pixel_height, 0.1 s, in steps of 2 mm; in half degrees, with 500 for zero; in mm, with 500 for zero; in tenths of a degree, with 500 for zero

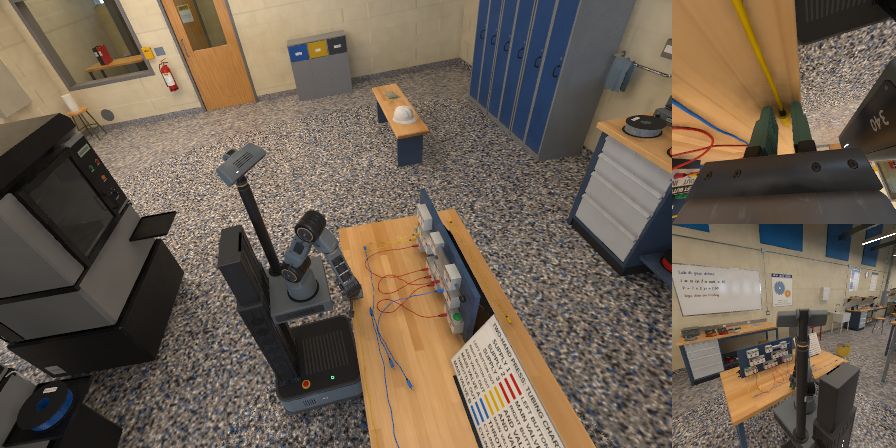R -118 1309 975, -4 92 40, -100 0 -9, 20. Base. Camera 1327, -10 65 75, 99 15 0

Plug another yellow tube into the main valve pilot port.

R352296008500500500480 B500500500
